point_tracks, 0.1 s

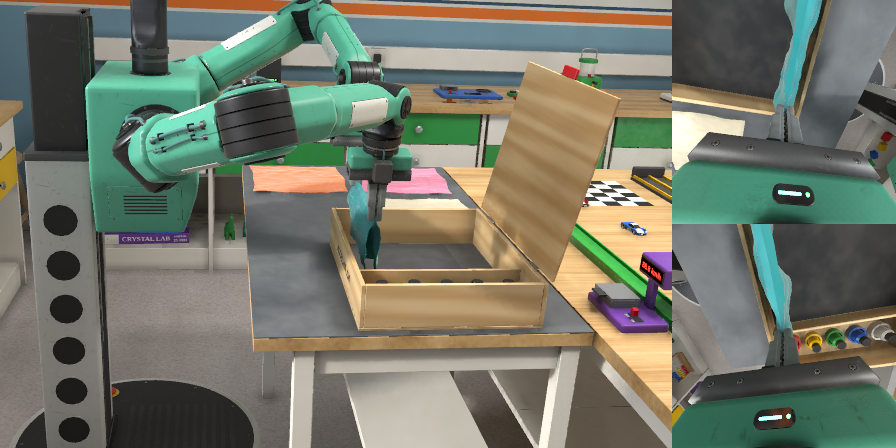R 71 -19 1487, -7 91 41, 99 1 13, 2. L 42 -93 1700, -5 97 24, -99 -1 -14, 2. Base. Camera 628, 5 -94 -33
0: (379.4, 150.4, 1.438)
1: (367.6, 212.4, 1.486)
2: (379.6, 212.6, 1.489)
10: (358.0, 121.4, 1.671)
11: (349.7, 178.7, 1.698)
12: (360.3, 178.9, 1.701)
base: (0.000, 0.000, 0.000)

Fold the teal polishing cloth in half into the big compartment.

0: (378.1, 155.0, 1.442)
1: (364.8, 216.6, 1.489)
2: (375.5, 217.1, 1.492)
10: (357.6, 126.0, 1.673)
11: (347.3, 182.8, 1.700)
12: (357.0, 183.3, 1.703)
